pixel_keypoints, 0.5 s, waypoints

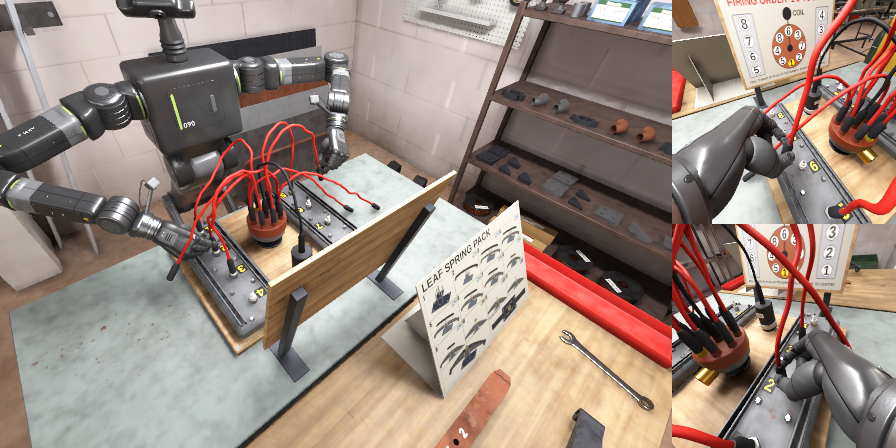R -341 48 877, 42 18 89, 77 44 -45, 2, tips 16 36 123, 16 60 124, 7 45 63, -10 43 56, -22 42 51. L -49 -168 1005, -51 79 33, -52 -60 61, 3, tips 16 -34 123, 16 -58 124, 7 -45 62, -10 -42 56, -22 -41 51. Base. Camera 764, 5 -73 -68

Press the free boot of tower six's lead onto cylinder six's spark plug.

R338515500374522498377525502t504532484i506467482m500500500r500500500l501499500 L495397533472440514473443520t504469485i506530484m500500500r500501500l500500500 B500500500
